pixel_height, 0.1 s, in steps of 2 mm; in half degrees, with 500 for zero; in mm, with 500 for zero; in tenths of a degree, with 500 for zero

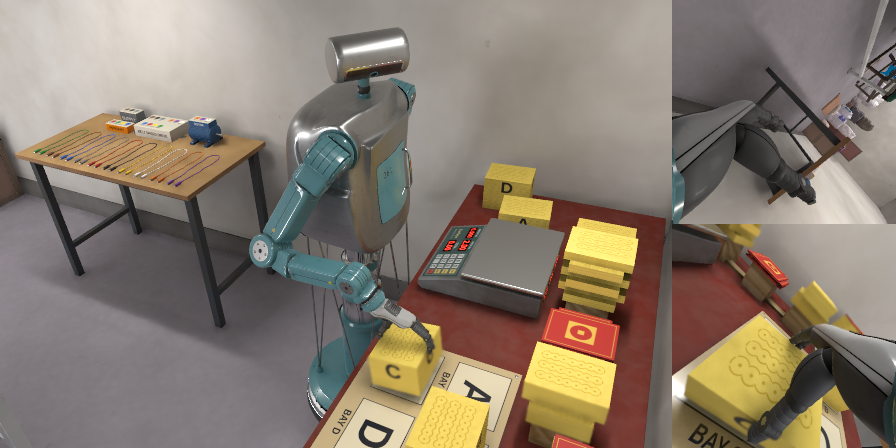R 108 1045 1038, 12 99 -7, 88 -14 -46, 96, tips 16 -25 116, 21 116 118, 4 116 120. L -223 1194 1901, -81 -39 44, 35 -92 -17, 96, tips 15 12 123, 21 -106 124, 4 -106 125. Base. Camera 1933, -4 54 84, 100 7 0

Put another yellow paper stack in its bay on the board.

R406346439504500507500t500525508i499478507m500490502 L300218370 B500500500
